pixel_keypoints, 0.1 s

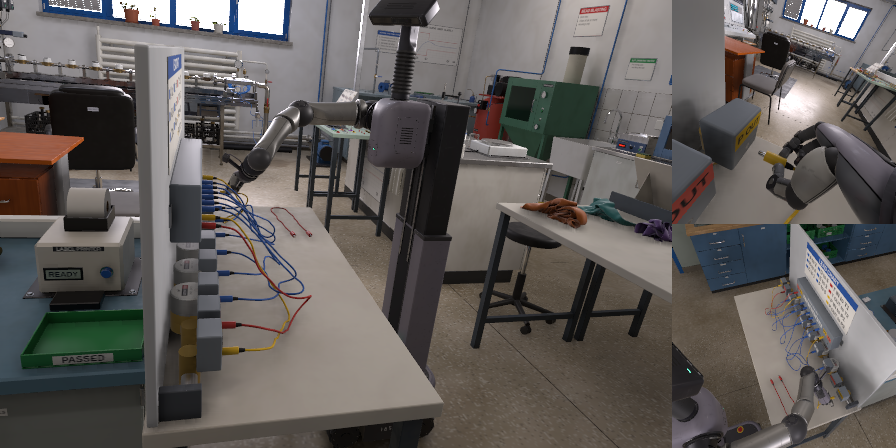R -361 -97 1524, -59 78 18, -16 -34 93, 2, tips 14 28 90, 16 47 92, 6 38 53, -8 36 47. Base. Camera 1352, 10 -94 -32

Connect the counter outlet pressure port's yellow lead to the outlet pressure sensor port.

R408410499387455502388453496t502517490i503484488m500500501r500500500 B500500500
